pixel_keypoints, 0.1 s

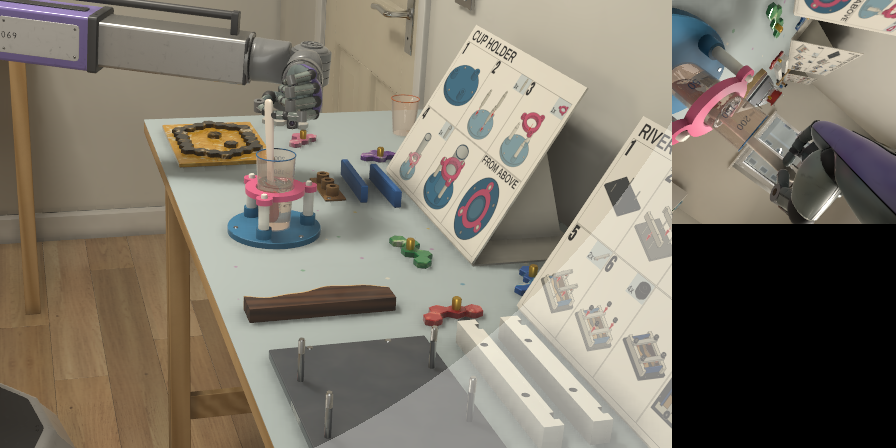R -105 -166 1666, -70 25 -66, 71 29 -64, 0, tips 18 37 104, 19 58 104, 7 33 70, -8 29 64, -17 31 56. Base. Camera 659, 4 -93 -37

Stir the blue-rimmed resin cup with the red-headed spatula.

R486317487423337486432342486t500503497i501494497m500500500r500500499l501500501 B500500500
